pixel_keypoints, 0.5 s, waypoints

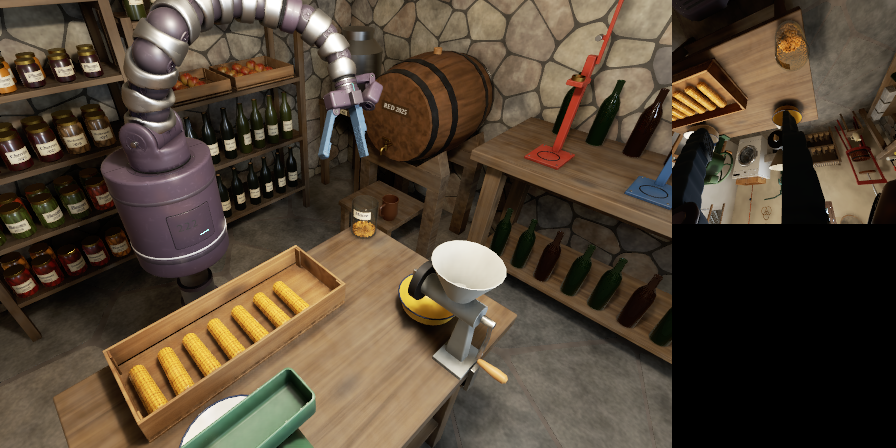R 77 -209 1106, 25 96 15, 84 -29 45, 116. Camera 820, 1 -80 -60

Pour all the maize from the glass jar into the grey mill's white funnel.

R521364608514424597549410588
